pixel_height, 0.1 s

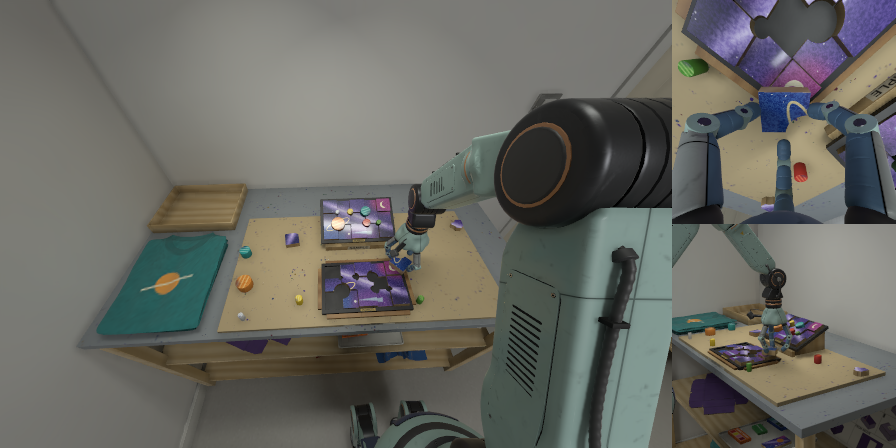R 218 605 407, 0 100 0, -24 0 97, 56, tips 0 -38 146, 32 20 146, -28 16 146. Base. Camera 678, 0 74 68, 100 0 0

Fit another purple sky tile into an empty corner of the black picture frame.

R389265074500520500485t500503499i497495499m500500500 B500500500
